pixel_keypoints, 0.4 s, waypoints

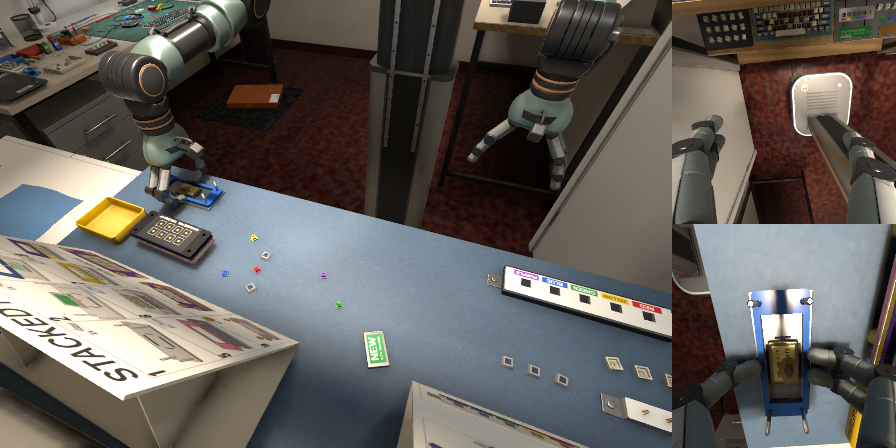R -305 -69 694, 3 68 74, -38 69 -62, 44, tips 0 -31 130, 12 30 131, -12 30 131. L 335 -108 631, 3 66 75, -87 -35 34, 126, tips 0 75 145, 12 -74 147, -12 -74 147. Base. Camera 471, -3 -67 -75

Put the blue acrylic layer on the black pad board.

R328372496359436490344459504t500504498i500496499m500496499 L703326500 B500500500
